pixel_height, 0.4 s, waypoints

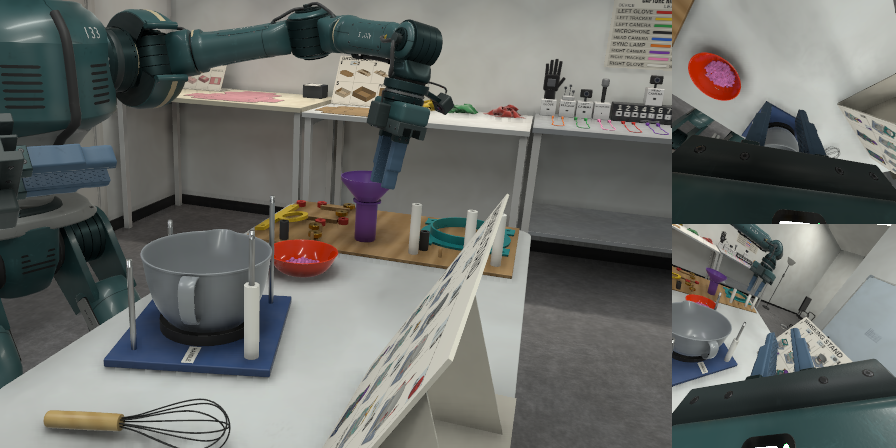R -216 131 579, 79 1 61, 44 -71 -55, 20. L 85 220 975, -18 98 -7, 33 0 -94, 33. Base. Camera 439, 1 29 96, 100 -4 0

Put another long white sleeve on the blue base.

R097166307500500500500 L436172204509509472500
